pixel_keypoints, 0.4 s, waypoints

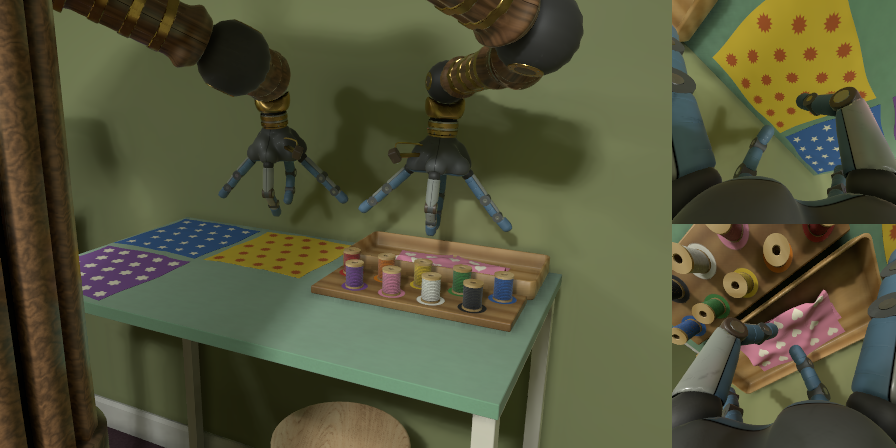R 197 0 1281, -6 96 26, 28 -24 93, 31, tips 0 -25 179, 146 0 158, 0 26 179, -143 0 160. L -123 -49 1448, 6 92 38, -27 38 -88, 55, tips 0 38 179, 146 0 158, 0 -37 179, -146 0 158. Base. Camera 1232, 0 -96 -27

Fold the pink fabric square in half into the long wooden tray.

R566423540561511534564505529t500500500i500500500m500500500r496500496 L410400526405483514418470519t500502500i500500500m500497500r500500500 B500500500
